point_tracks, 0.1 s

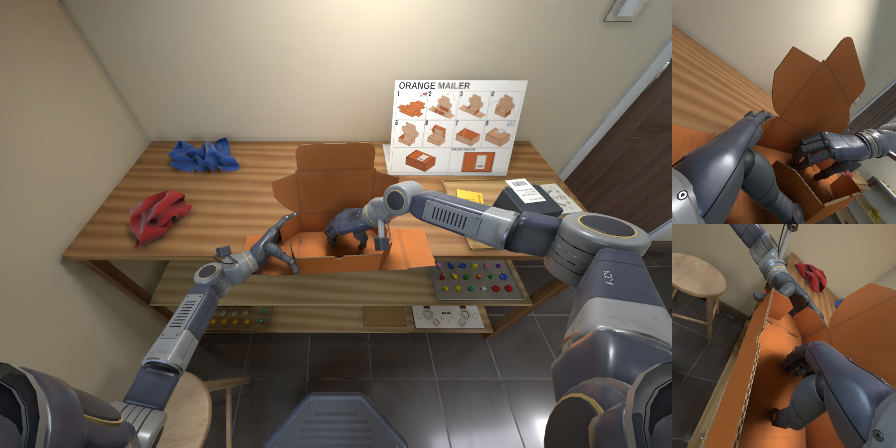R 30 58 726, 0 60 80, -97 -19 14, 61, tips 10 8 124, 20 83 125, 4 85 125, -13 85 121, -28 87 109. L -87 46 700, 99 6 12, 2 82 -57, 96, tips 16 37 105, 21 -130 107, 4 -130 108, -13 -131 104, -31 -125 83. Base. Head 0 50. Camera 1412, 0 -64 -77
0: (347.4, 217.4, 0.630)
1: (360.1, 246.9, 0.720)
2: (331.6, 241.0, 0.732)
3: (0.010, 0.008, 0.124)
4: (0.020, 0.083, 0.125)
5: (0.004, 0.085, 0.125)
6: (-0.013, 0.085, 0.121)
7: (-0.028, 0.087, 0.109)
10: (256.3, 238.0, 0.686)
11: (301.3, 259.9, 0.667)
12: (303.5, 222.4, 0.733)
13: (0.016, 0.037, 0.105)
14: (0.021, -0.130, 0.107)
15: (0.004, -0.130, 0.108)
16: (-0.013, -0.131, 0.104)
17: (-0.031, -0.125, 0.083)
base: (0.000, 0.000, 0.000)
head: (-0.001, 0.879)

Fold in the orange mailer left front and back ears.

0: (347.6, 220.9, 0.638)
1: (359.9, 250.1, 0.728)
2: (332.0, 244.4, 0.739)
3: (0.015, 0.010, 0.125)
4: (0.021, 0.084, 0.125)
5: (0.004, 0.084, 0.125)
7: (-0.028, 0.088, 0.109)
10: (258.5, 241.7, 0.698)
11: (303.0, 261.7, 0.675)
12: (304.6, 225.0, 0.743)
13: (0.013, 0.034, 0.107)
14: (0.021, -0.129, 0.107)
15: (0.004, -0.130, 0.109)
17: (-0.030, -0.126, 0.083)
